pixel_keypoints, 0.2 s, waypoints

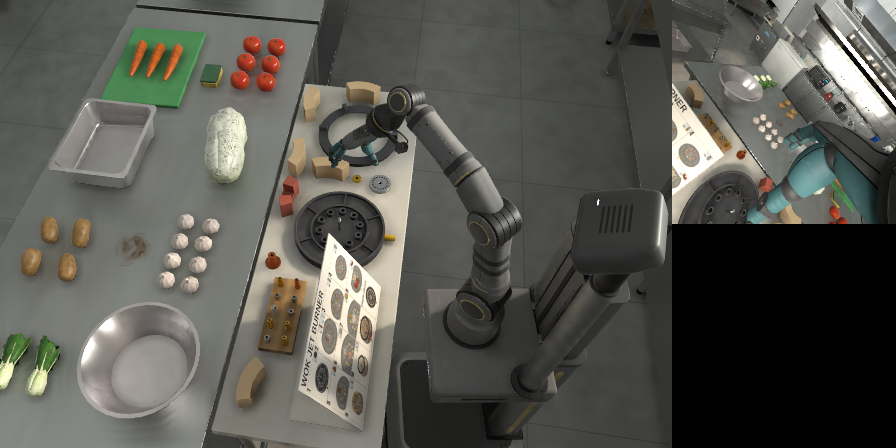R 44 -144 1387, 1 56 83, -100 1 1, 81, tips 13 -10 103, 18 89 104, 3 90 105. Base. Camera 1560, -1 -56 -83

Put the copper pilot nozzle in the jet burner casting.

R518354501539406501496407501 B539463462
